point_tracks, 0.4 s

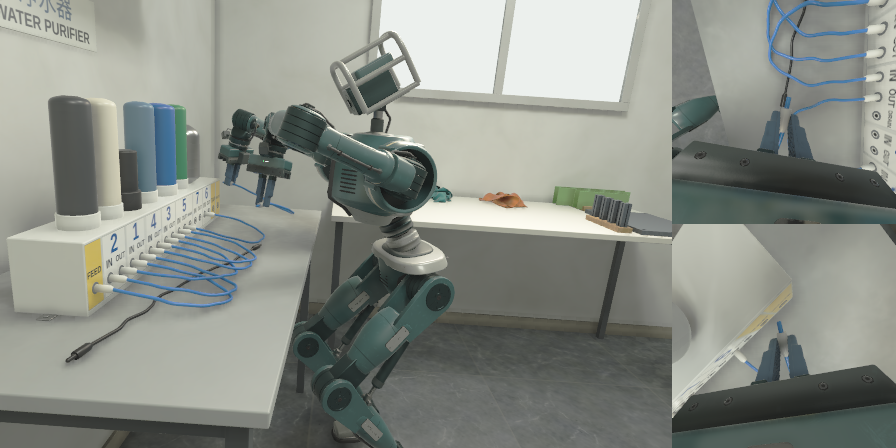R -353 -142 1467, -30 89 34, 52 -14 84, 12. L -197 -59 1185, -19 98 2, -93 -19 33, 12. Base. Camera 363, 7 -97 -23
0: (237.1, 146.0, 1.427)
1: (225.6, 180.6, 1.454)
2: (232.6, 180.1, 1.481)
10: (270.3, 157.0, 1.182)
11: (256.7, 199.9, 1.190)
12: (267.1, 201.9, 1.180)
base: (0.000, 0.000, 0.000)

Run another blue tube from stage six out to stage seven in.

0: (236.4, 146.9, 1.408)
1: (225.0, 182.2, 1.430)
2: (228.4, 181.8, 1.449)
10: (252.0, 154.9, 1.207)
11: (238.6, 195.7, 1.230)
12: (241.8, 197.5, 1.215)
